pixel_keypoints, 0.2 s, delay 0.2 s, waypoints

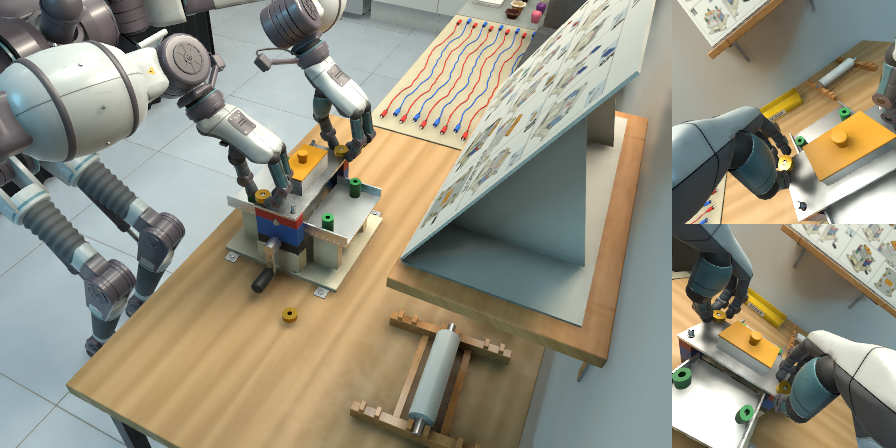R -132 -59 985, 0 73 69, 90 30 -31, 23, tips 22 39 152, 34 81 154, 8 82 154. L 9 -153 1091, -2 71 70, -89 -33 32, 17, tips 16 -41 151, 34 -84 154, 7 -72 151. Base. Camera 1607, 1 -73 -68

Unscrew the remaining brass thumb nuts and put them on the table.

R419365501422438510429462490t499498501i499498500m501502500 L505302500499375506508393491t506505503i500502500m502495504 B500500500
